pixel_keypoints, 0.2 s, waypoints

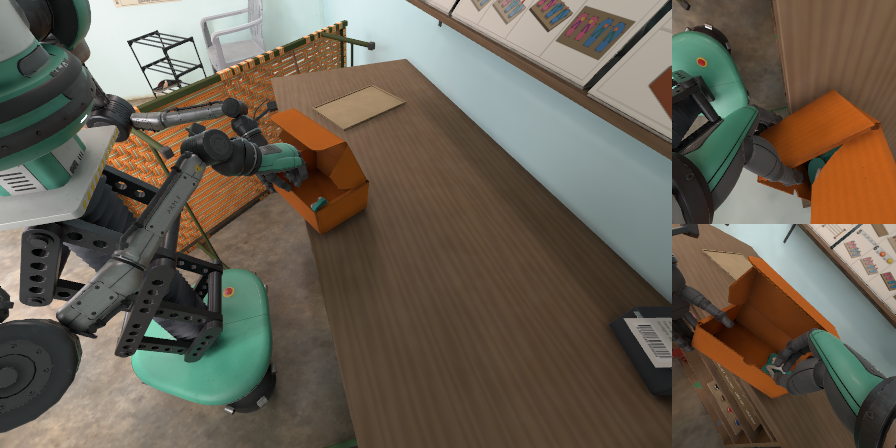R -99 -90 659, 20 53 82, 70 -67 26, 6, tips 15 36 125, 24 57 125, 6 57 125, -10 41 66, -21 39 60. L -137 -135 832, 68 65 -34, 10 -54 -83, 80, tips 15 0 125, 21 -99 126, 4 -91 126, -13 -92 122, -28 -94 108. Base. Camera 1369, -4 -66 -75

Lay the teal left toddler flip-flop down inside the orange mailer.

R434376499445449494463426505t500483500i500516500m500518500l499500500 L425390500450410507451442493t500472501i499517503m501512499r501507500l500500500 B500500501
